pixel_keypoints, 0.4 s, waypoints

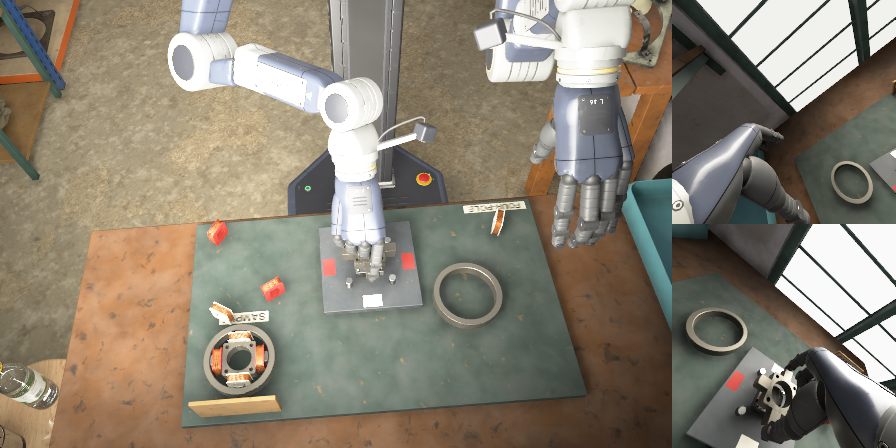R 53 39 867, 5 52 85, 6 85 -53, 56, tips 15 -2 125, 15 94 126, 6 45 62, -10 43 56, -22 42 51. L 251 -33 639, 5 52 85, -7 -85 52, 96, tips 15 12 123, 21 -106 124, 4 -106 125, -13 -107 122, -28 -104 102. Camera 1644, -4 -52 -85

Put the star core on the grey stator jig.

R534475504530513499535562508t501536498i502464498m500500500r500499500l501499501 L747352500699398500726519500
